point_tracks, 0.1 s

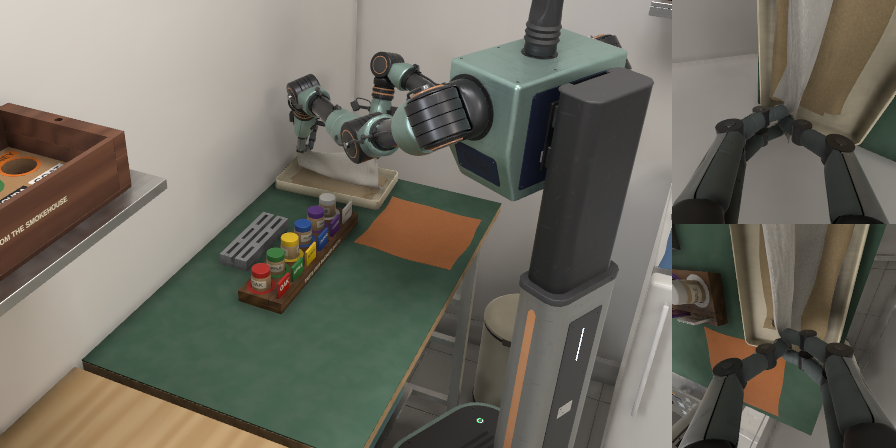R 100 -190 2160, -15 96 24, 27 -19 94, 0, tips 0 -4 142, 12 6 145, -12 4 144. L -82 -214 2205, -1 50 87, -30 82 -48, 0, tips 0 4 142, 12 -5 145, -12 -6 145. Base. Camera 1106, 2 -84 -54
0: (379.5, 107.9, 2.132)
1: (371.4, 152.6, 2.151)
2: (373.0, 151.8, 2.170)
3: (0.000, -0.004, 0.142)
4: (0.012, 0.006, 0.145)
5: (-0.012, 0.004, 0.144)
10: (304.2, 118.2, 2.101)
11: (303.9, 147.9, 2.200)
12: (306.2, 142.2, 2.210)
13: (0.000, 0.004, 0.142)
14: (0.012, -0.005, 0.145)
15: (-0.012, -0.006, 0.145)
base: (0.000, 0.000, 0.000)

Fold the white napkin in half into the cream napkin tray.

0: (380.4, 102.9, 2.131)
1: (372.7, 147.6, 2.156)
2: (374.3, 146.4, 2.175)
3: (0.000, 0.011, 0.133)
4: (0.012, -0.008, 0.138)
5: (-0.012, -0.005, 0.139)
10: (305.6, 114.9, 2.102)
11: (305.2, 143.7, 2.203)
12: (307.4, 137.9, 2.213)
13: (0.000, -0.011, 0.133)
14: (0.012, 0.008, 0.139)
15: (-0.012, 0.008, 0.138)
